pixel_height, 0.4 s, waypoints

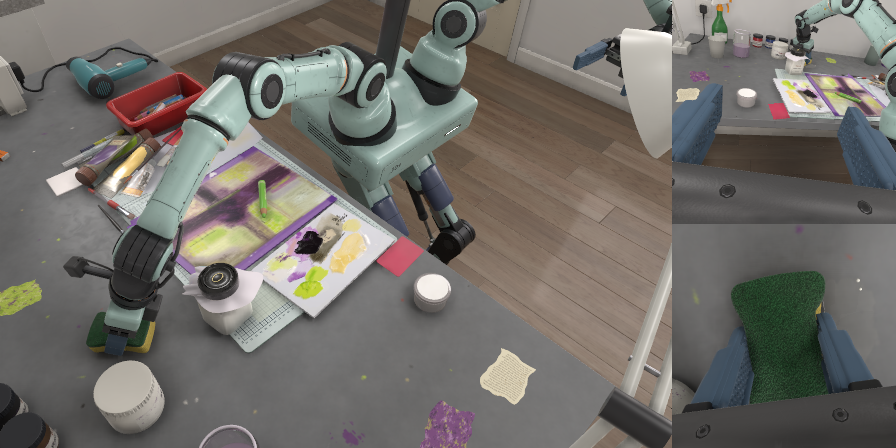R -369 756 475, -43 90 0, 0 0 100, 51. L 480 503 852, -84 7 -54, -54 0 84, 94. Camera 778, -1 72 69, 100 1 0

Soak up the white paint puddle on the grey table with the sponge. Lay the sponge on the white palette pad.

R121308019499500500499 L603073275
